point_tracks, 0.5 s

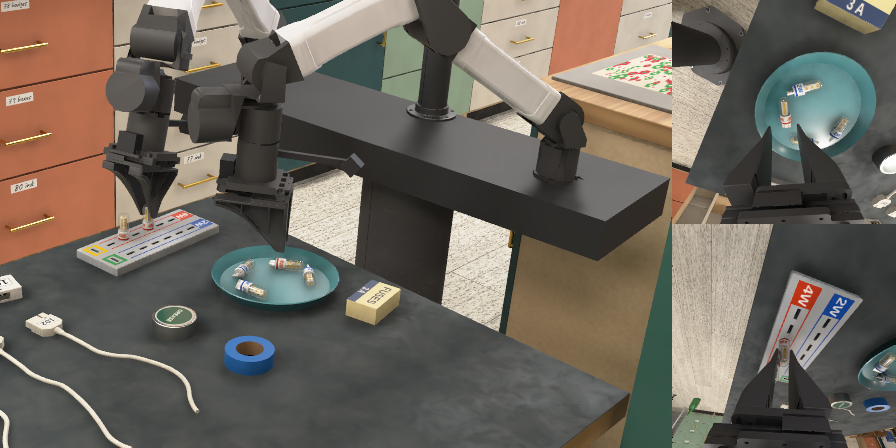R -274 -23 1575, -19 97 14, 91 23 -34, 15. L -76 21 1508, -11 91 40, -7 39 -92, 34. Camera 697, 8 -91 -41
0: (162.3, 127.2, 1.559)
1: (138.2, 205.0, 1.581)
2: (158.6, 210.3, 1.569)
10: (288.5, 158.1, 1.460)
11: (278.6, 246.0, 1.483)
12: (283.1, 230.4, 1.533)

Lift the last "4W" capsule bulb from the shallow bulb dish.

0: (162.9, 124.1, 1.558)
1: (135.0, 200.4, 1.588)
2: (165.1, 208.5, 1.570)
10: (290.1, 177.2, 1.467)
11: (277.5, 263.8, 1.491)
12: (281.6, 247.6, 1.540)
